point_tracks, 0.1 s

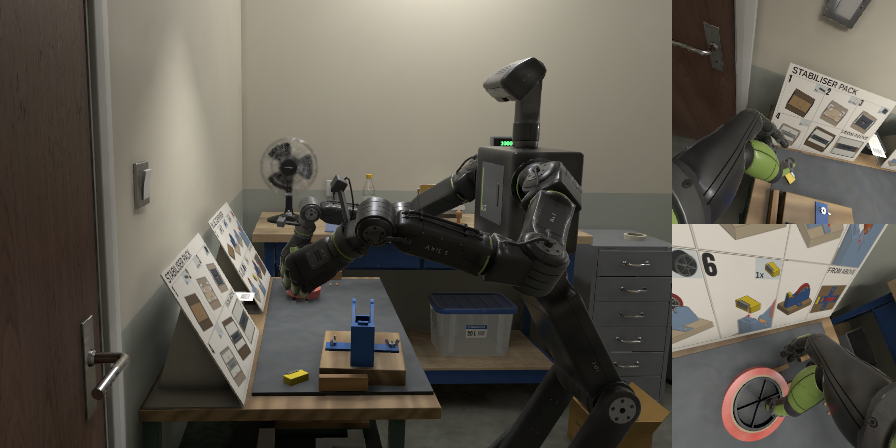R -125 166 1943, 17 98 -6, -66 16 74, 68, tips 15 5 124, 24 88 126, 7 88 125, -10 40 66, -22 39 60. L -69 104 1176, -18 47 86, 90 -27 33, 8, tips 15 -30 124, 15 -63 125, 7 -44 74, -10 -40 66, -21 -39 59. Base. Camera 556, 2 -99 -17
0: (288.3, 238.4, 1.951)
1: (303.6, 274.8, 1.911)
2: (286.3, 277.6, 1.976)
3: (0.015, 0.005, 0.124)
4: (0.024, 0.088, 0.126)
5: (0.007, 0.088, 0.125)
6: (-0.010, 0.040, 0.066)
7: (-0.022, 0.039, 0.060)
10: (307.4, 250.6, 1.072)
11: (305.3, 275.9, 1.180)
12: (291.8, 280.3, 1.171)
13: (0.015, -0.030, 0.124)
14: (0.015, -0.063, 0.125)
15: (0.007, -0.044, 0.074)
16: (-0.010, -0.040, 0.066)
17: (-0.021, -0.039, 0.059)
base: (0.000, 0.000, 0.000)

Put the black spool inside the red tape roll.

0: (288.4, 238.6, 1.946)
1: (303.8, 275.0, 1.906)
2: (286.6, 277.9, 1.972)
3: (0.015, 0.004, 0.124)
5: (0.007, 0.087, 0.125)
7: (-0.021, 0.039, 0.060)
17: (-0.022, -0.039, 0.059)
